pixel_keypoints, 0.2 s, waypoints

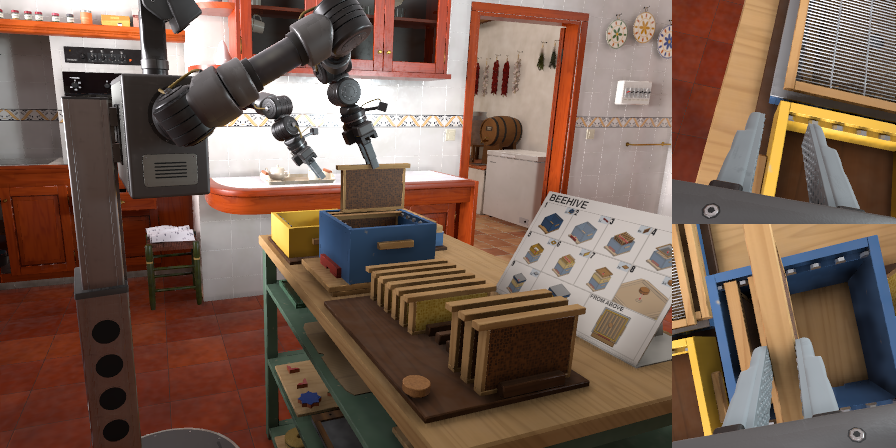R 101 -169 1357, 39 85 35, 35 22 -91, 19. L -58 -178 1767, 57 73 38, 34 22 -92, 30. Base. Camera 470, 1 -97 -23

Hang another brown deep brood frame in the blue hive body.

R519359504533417497536418510 L464387500485427500481424500 B500500500
